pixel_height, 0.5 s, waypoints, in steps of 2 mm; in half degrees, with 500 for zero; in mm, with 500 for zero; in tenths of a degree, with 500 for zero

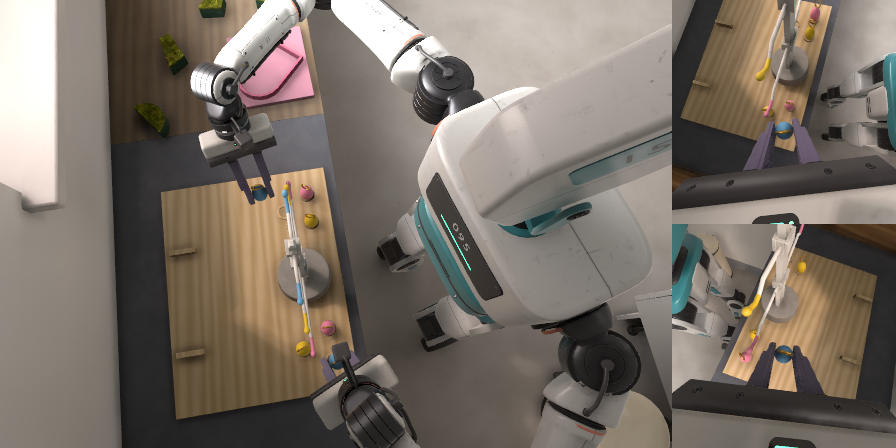R -155 899 314, 16 89 -43, -93 0 -36, 31. L 3 892 -14, -19 93 30, 84 0 54, 31. Base. Camera 1915, 0 96 27, 100 0 0

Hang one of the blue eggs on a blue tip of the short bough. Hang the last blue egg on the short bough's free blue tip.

R269184562501498501497 L314332562500534500497 B500500500
